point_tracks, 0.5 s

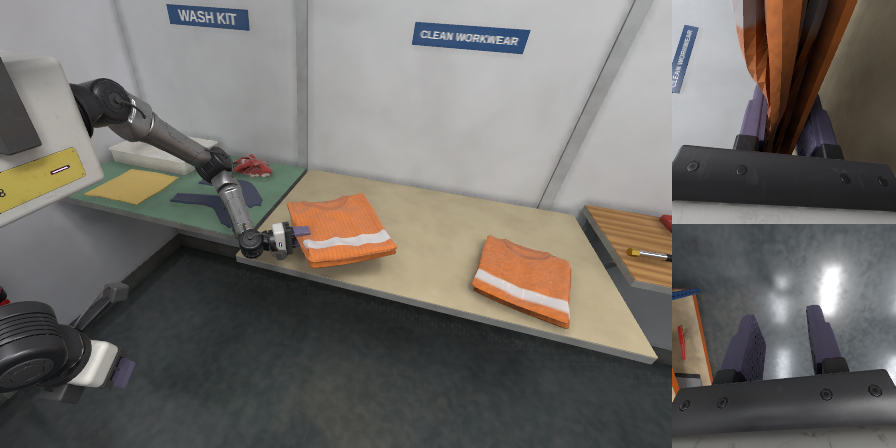R -356 232 509, -1 55 83, 99 9 -5, 40. L -98 37 1055, 96 -15 24, -2 82 58, 26. Base. Camera 1555, 5 -82 -57
0: (52.9, 354.4, 0.410)
1: (89.3, 369.1, 0.511)
2: (125.8, 373.3, 0.508)
10: (267.7, 240.3, 1.027)
11: (305.2, 239.9, 1.069)
12: (304.7, 228.6, 1.042)
base: (0.000, 0.000, 0.000)

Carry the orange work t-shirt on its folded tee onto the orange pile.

0: (53.3, 354.2, 0.410)
1: (89.7, 368.9, 0.511)
2: (126.2, 373.1, 0.508)
10: (267.8, 240.4, 1.028)
11: (305.2, 236.5, 1.061)
12: (304.9, 231.5, 1.049)
base: (-0.001, 0.020, -0.025)
